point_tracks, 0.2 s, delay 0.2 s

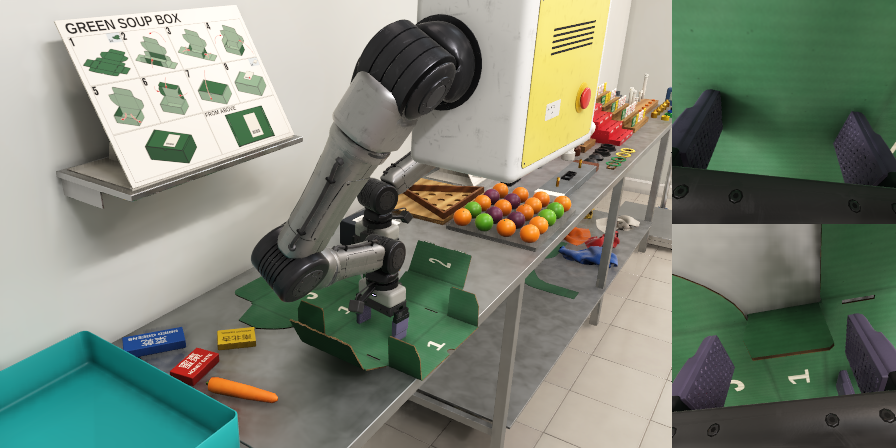R 98 94 1533, 1 92 39, 78 24 -57, 93. L 99 221 1387, 0 92 39, -69 -28 67, 94. Base. Camera 763, 0 -92 -39
0: (376.1, 216.1, 1.486)
1: (356.6, 255.7, 1.566)
2: (395.0, 268.3, 1.501)
10: (381.4, 275.4, 1.340)
11: (361.4, 314.1, 1.425)
12: (399.7, 334.2, 1.349)
base: (0.000, 0.000, 0.000)

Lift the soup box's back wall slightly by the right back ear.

0: (381.2, 226.1, 1.486)
1: (361.4, 265.0, 1.566)
2: (400.0, 278.2, 1.500)
10: (381.9, 279.3, 1.343)
11: (361.7, 317.9, 1.428)
12: (400.3, 338.0, 1.352)
